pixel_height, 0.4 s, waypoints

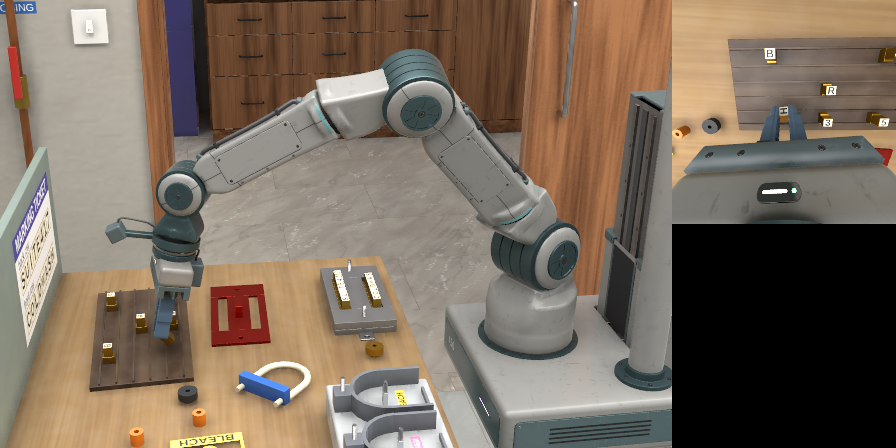R -263 687 1235, -21 98 -5, -26 -1 96, 12. Base. Camera 737, 0 39 92, 100 0 0

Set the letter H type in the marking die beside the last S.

R160326050488504544488
